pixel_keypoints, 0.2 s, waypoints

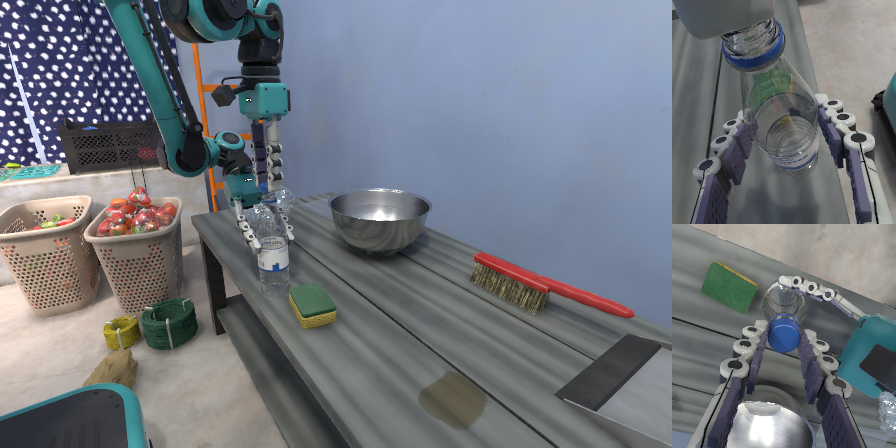R -125 -84 646, 0 93 36, -65 -28 70, 30. L -126 30 691, 47 78 -43, -82 20 -53, 56. Camera 398, 0 -93 -36

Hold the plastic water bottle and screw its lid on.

R428337505435440522429437489 L413454499419528502451515497
